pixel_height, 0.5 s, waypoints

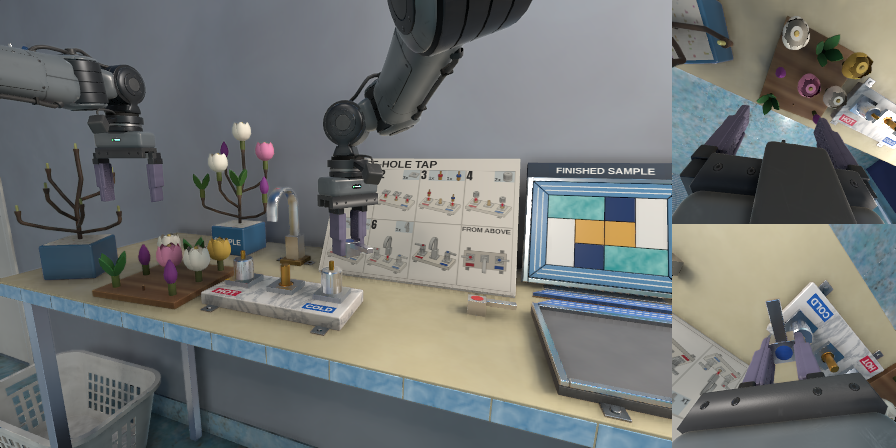R 21 159 594, 1 100 0, -84 1 -55, 30. L -411 79 696, 0 100 0, 100 0 -9, 94. Base. Camera 275, 0 20 98, 100 0 0

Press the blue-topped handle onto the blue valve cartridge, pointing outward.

R331245118500433501489 L131194196 B500499500
